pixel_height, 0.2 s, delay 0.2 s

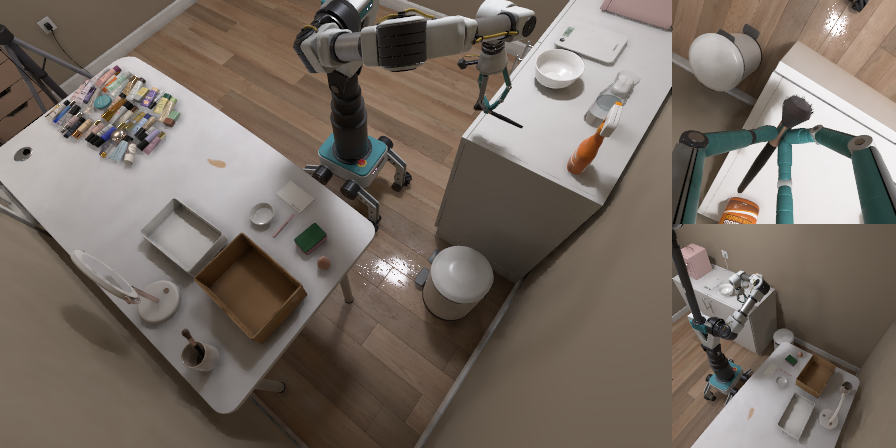R 396 928 857, 18 97 -14, 62 0 79, 5, tips 0 -14 199, 6 4 198, -5 4 198. Base. Camera 1048, -9 89 45, 99 11 0

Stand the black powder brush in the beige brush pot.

R475123121499483496495t500514495i498490498m504488496 B500500500
